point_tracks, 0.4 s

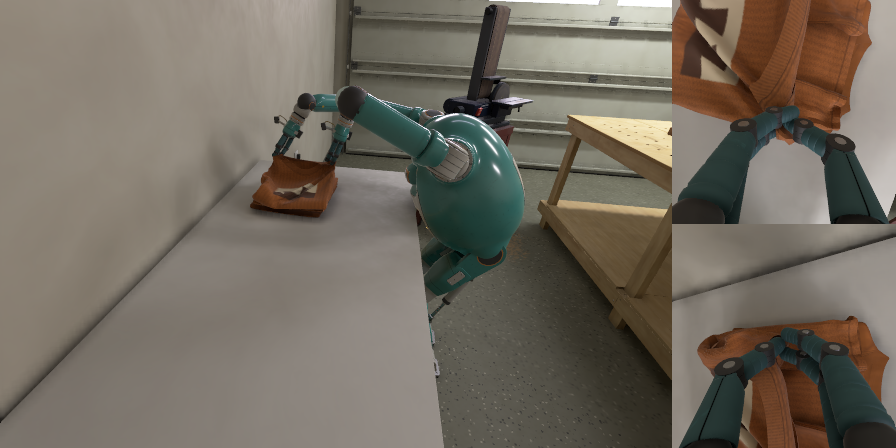R -239 -280 1442, -53 82 22, 13 -18 98, 0, tips 0 -7 146, 12 5 147, -12 2 144. L -25 -254 1417, -37 82 44, -5 -49 87, 0, tips 0 7 144, 12 8 143, -12 -6 147. Base. Camera 622, 4 -87 -49
0: (290.8, 127.5, 1.416)
1: (275.1, 153.5, 1.432)
2: (276.6, 153.6, 1.452)
3: (0.000, -0.007, 0.146)
4: (0.012, 0.005, 0.147)
5: (-0.012, 0.002, 0.144)
10: (340.2, 130.8, 1.364)
11: (328.7, 158.2, 1.426)
12: (328.9, 159.8, 1.408)
13: (0.000, 0.007, 0.144)
14: (0.012, 0.008, 0.143)
15: (-0.012, -0.006, 0.147)
base: (0.000, 0.000, 0.000)

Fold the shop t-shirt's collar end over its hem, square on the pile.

0: (292.5, 127.9, 1.446)
1: (276.7, 153.3, 1.457)
2: (278.1, 153.6, 1.477)
3: (0.000, 0.021, 0.128)
4: (0.012, -0.020, 0.133)
5: (-0.012, -0.014, 0.135)
10: (340.8, 130.9, 1.392)
11: (329.3, 158.6, 1.445)
12: (329.3, 159.7, 1.427)
13: (0.000, -0.004, 0.139)
14: (0.012, 0.010, 0.142)
15: (-0.012, 0.006, 0.142)
